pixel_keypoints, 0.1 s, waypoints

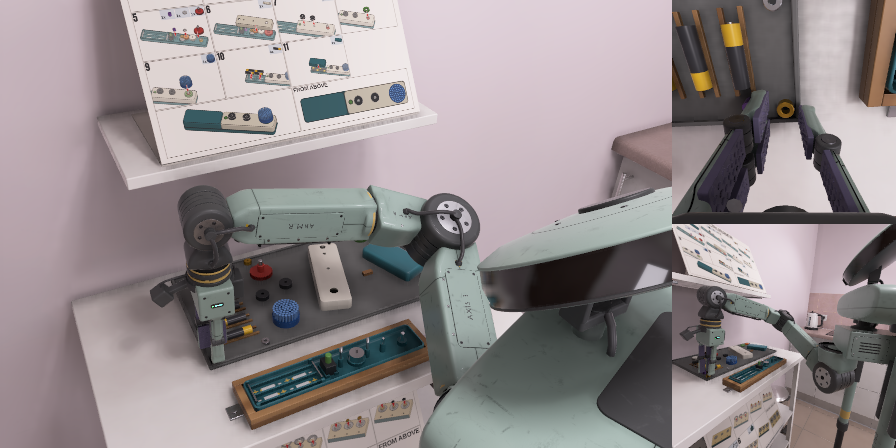R -192 191 995, -6 81 58, 38 55 -74, 25. Base. Camera 1611, 1 -83 -55

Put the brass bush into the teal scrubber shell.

R372599509376671506382699505 B500500500
